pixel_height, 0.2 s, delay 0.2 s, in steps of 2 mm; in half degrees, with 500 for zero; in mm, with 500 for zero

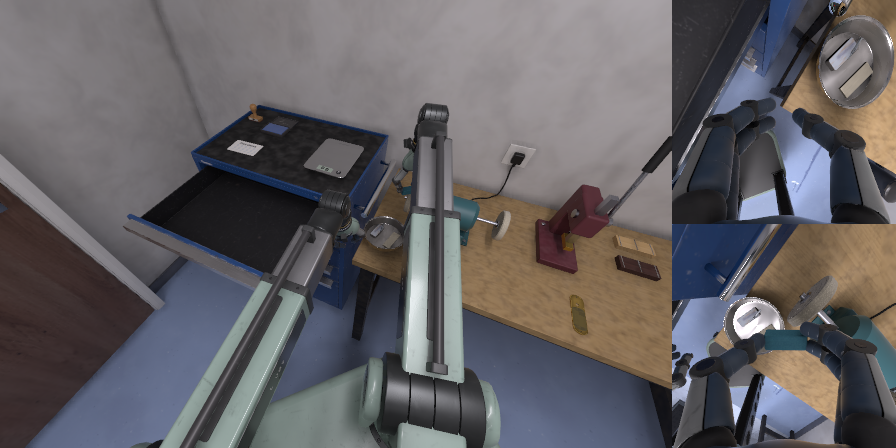R 231 564 651, -3 99 10, 94 -1 34, 40, tips 0 -29 145, 12 25 146, -12 31 147. L 36 661 509, 16 94 30, 98 -19 6, 18, tips 0 18 146, 12 -17 147, -12 -17 147. Camera 1583, 0 75 66, 100 0 0

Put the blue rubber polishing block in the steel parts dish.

R388210475499465501486t500509498i500498499m500489498 L347240461500500500501t500500500i500500501m500500501
